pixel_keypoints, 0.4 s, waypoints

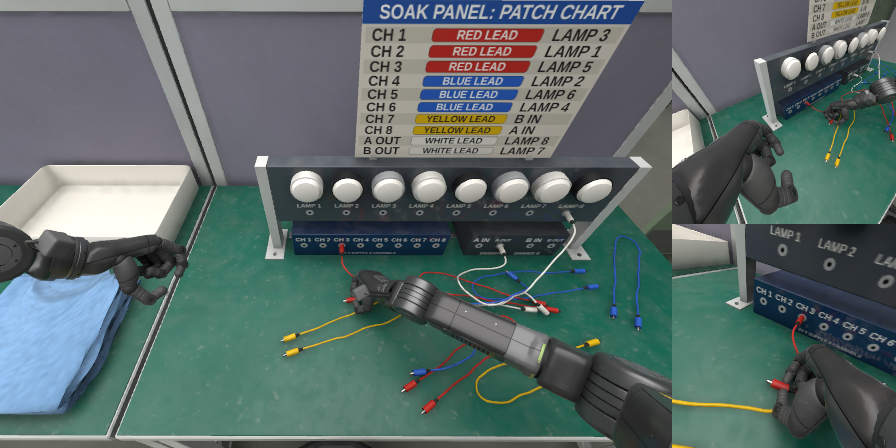R 43 191 766, -40 66 63, -13 -73 67, 0, tips 18 34 105, 19 56 107, 6 43 72, -10 40 64, -21 39 58. L -274 106 527, 46 74 49, -32 65 -69, 13, tips 17 -27 106, 18 -66 108, 6 -43 75, -10 -40 66, -22 -39 60. Base. Head 0 47. Camera 1485, 0 -68 -73

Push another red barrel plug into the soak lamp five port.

R542568487519617485517602492t502520489i504482488m500500496r500500496l501500497 L283515499331605497346578504t500500500i500500500m501500500r500500500l501500500 B500499500
